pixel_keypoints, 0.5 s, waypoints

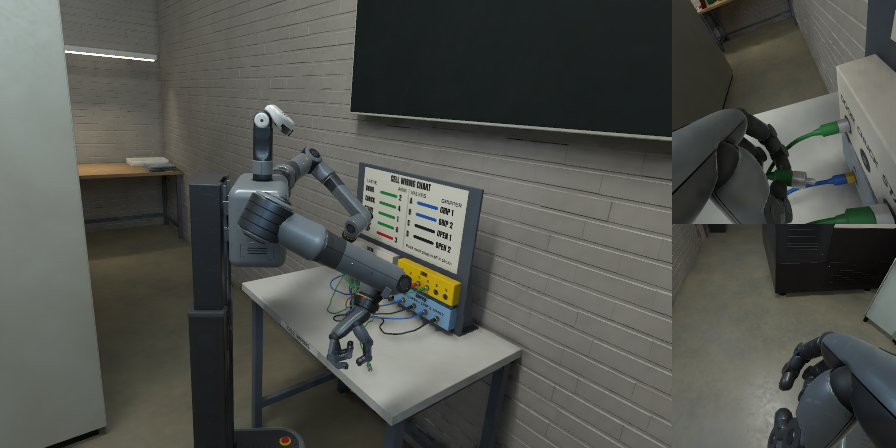R 38 331 962, 18 96 -20, -98 17 -9, 8, tips 17 29 107, 25 64 109, 6 44 75, -13 40 67. L 44 154 1876, 18 89 43, 78 14 -61, 0, tips 13 -36 106, 25 -54 109, 6 -44 64, -13 -42 57. Base. Camera 807, 6 -96 -27

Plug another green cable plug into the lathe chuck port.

R506634500520711500512714500t500500500i500501500m500500499r500500499 L514518507520548519515547517t507483492i499518487m500500500r500500500 B500500500
